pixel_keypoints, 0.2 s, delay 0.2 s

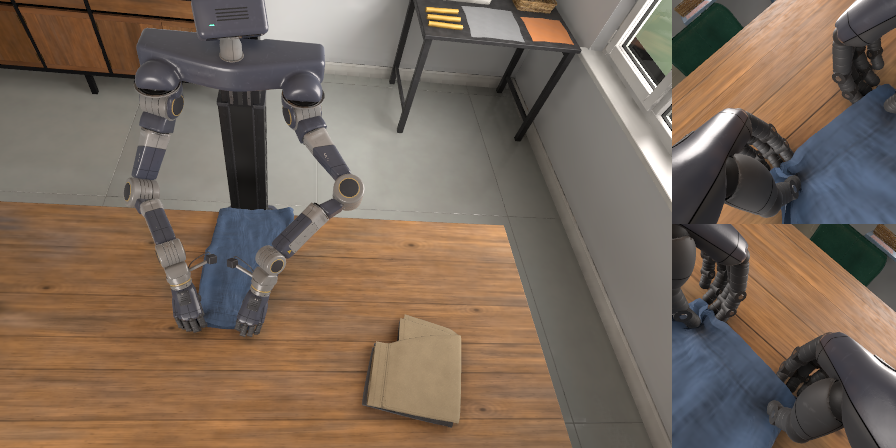R -406 284 1305, 3 58 82, 28 78 -56, 18, tips 16 33 123, 22 67 125, 4 66 125, -13 65 122, -28 67 109. L -279 299 1313, -26 56 79, 23 -75 61, 17, tips 16 -34 123, 21 -66 126, 4 -67 126, -13 -67 121, -27 -69 110. Base. Camera 2044, 12 -58 -81

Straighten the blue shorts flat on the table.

R354614503365634500366643507t501519493i499488496m501492498r500496499l500496500 L412622504411635506406655502t499500500i499506498m500505499r500508500l500508499 B500500500
